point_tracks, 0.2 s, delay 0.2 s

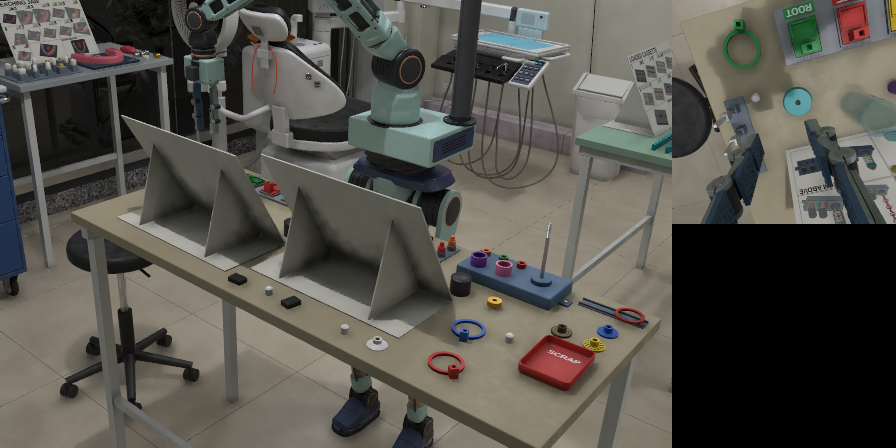R -350 -271 2072, -3 91 42, 76 29 -58, 48. Base. Camera 1676, 3 -91 -41
0: (203.8, 79.3, 2.022)
1: (197.5, 120.3, 2.092)
2: (214.2, 125.7, 2.053)
base: (0.000, 0.000, 0.000)

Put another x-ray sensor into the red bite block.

0: (209.5, 78.1, 1.927)
1: (203.1, 121.3, 1.996)
2: (220.6, 126.8, 1.957)
